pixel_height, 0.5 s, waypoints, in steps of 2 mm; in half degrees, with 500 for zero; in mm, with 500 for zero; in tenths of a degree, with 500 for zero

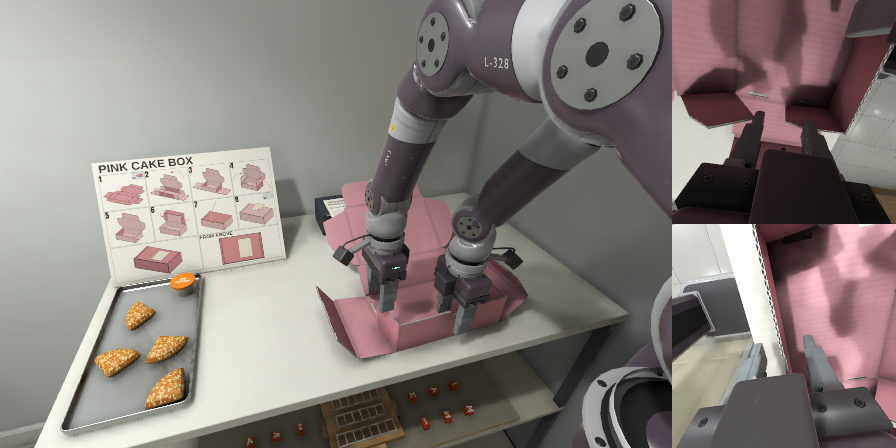R 224 498 457, 1 100 0, -31 0 95, 48. L 86 478 494, 0 100 -1, 31 -1 -95, 48. Base. Camera 1418, 0 53 85, 100 1 0

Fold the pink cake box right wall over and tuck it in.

R448329441500500500452 L379297467501500500499 B500500500
